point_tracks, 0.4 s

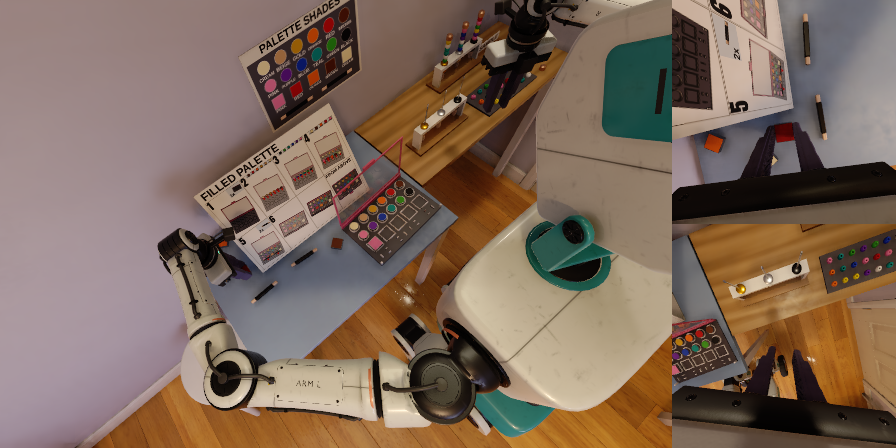R 406 -306 782, 13 43 89, 97 -26 -2, 30. L -265 132 877, 24 33 91, 61 68 -41, 31. Base. Camera 857, -13 -42 -90
0: (512.9, 60.3, 0.674)
1: (485.2, 105.4, 0.782)
2: (504.2, 100.2, 0.781)
10: (217.1, 260.2, 0.768)
11: (246.5, 276.1, 0.867)
12: (237.8, 262.8, 0.888)
base: (0.000, 0.000, 0.000)

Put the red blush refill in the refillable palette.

0: (513.1, 60.4, 0.674)
1: (485.3, 105.4, 0.782)
2: (504.3, 100.2, 0.781)
10: (247.0, 258.8, 0.739)
11: (274.2, 273.8, 0.840)
12: (264.9, 261.9, 0.858)
